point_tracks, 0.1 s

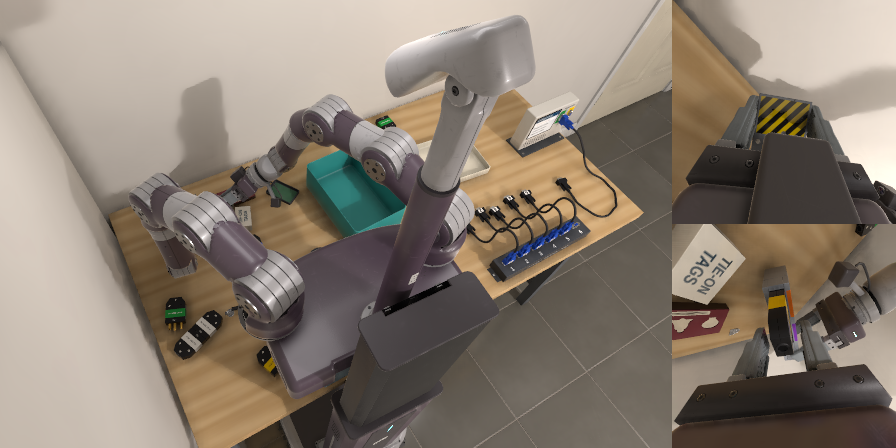R -317 -59 1363, -79 51 33, -7 46 -88, 42. L -453 -56 1361, -32 -68 66, 60 -69 -42, 64. Base. Camera 2044, 7 -54 -84
0: (252.6, 178.2, 1.324)
1: (223.7, 197.1, 1.391)
2: (217.6, 206.6, 1.336)
10: (176.2, 233.1, 1.282)
11: (178.4, 192.2, 1.343)
12: (164.6, 213.4, 1.378)
base: (0.000, 0.000, 0.000)

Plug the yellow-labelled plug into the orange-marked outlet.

0: (256.5, 175.9, 1.319)
1: (227.3, 194.9, 1.386)
2: (221.3, 204.3, 1.331)
10: (176.4, 233.2, 1.282)
11: (177.7, 193.6, 1.345)
12: (165.4, 212.1, 1.376)
base: (0.000, 0.000, 0.001)
